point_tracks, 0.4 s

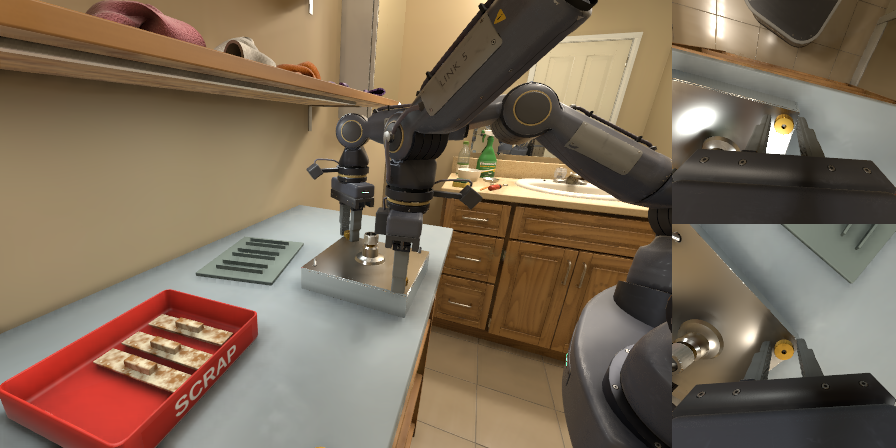R 31 20 712, -3 95 31, -47 -29 84, 34. L 104 89 509, -3 95 32, -27 30 -91, 34. Base. Camera 301, 3 -95 -31
0: (351.0, 179.8, 0.674)
1: (354.6, 235.9, 0.689)
2: (342.7, 228.3, 0.734)
10: (406.3, 206.7, 0.471)
11: (397.1, 285.6, 0.485)
12: (399.9, 270.2, 0.534)
base: (0.000, 0.000, 0.000)

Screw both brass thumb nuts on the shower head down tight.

0: (351.0, 179.6, 0.674)
1: (360.5, 232.5, 0.709)
2: (336.8, 231.0, 0.714)
10: (406.6, 206.3, 0.472)
11: (412.4, 283.9, 0.490)
12: (386.0, 270.9, 0.529)
